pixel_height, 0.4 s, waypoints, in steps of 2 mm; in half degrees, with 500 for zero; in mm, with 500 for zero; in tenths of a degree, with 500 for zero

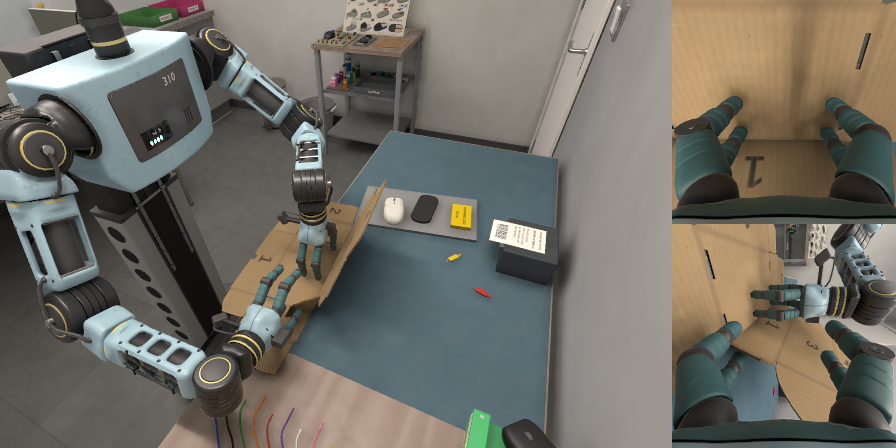R -127 574 434, 35 22 91, 8 -98 21, 83, tips 19 -50 131, 19 50 131, -19 50 131, -19 -51 131. L -78 651 594, 0 100 0, 35 0 94, 83, tips 18 50 131, 19 -50 132, -19 -50 131, -19 50 131. Base. Camera 1467, -4 67 74, 100 6 0

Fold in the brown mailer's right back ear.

R294270447501501500501t500500500i500500500m500500500r500500500 L318259404500500500504t500500500i500497500m500500499r500500500
